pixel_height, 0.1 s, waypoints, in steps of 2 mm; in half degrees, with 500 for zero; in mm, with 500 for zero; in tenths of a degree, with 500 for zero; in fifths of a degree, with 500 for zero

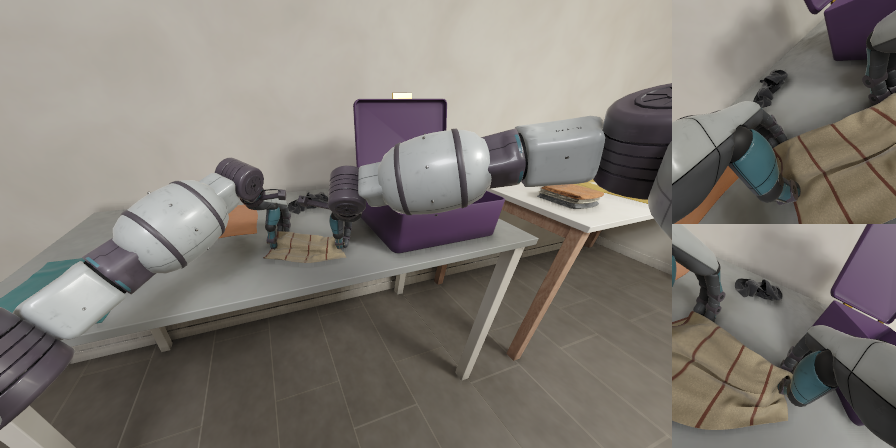R 12 392 620, -6 100 6, 18 -5 98, 0, tips 22 55 150, 30 71 154, 6 68 152. L -180 390 666, 3 100 1, -15 1 -99, 72, tips 21 -11 153, 30 -103 155, 6 -104 154. Base. Head -16 28. Camera 1210, 0 47 89, 100 0 0

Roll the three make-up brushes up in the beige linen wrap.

R339243407499500500501t502516493i500486494m500496498 L278235408501500500460t502471497i500518498m500509499 B500500500
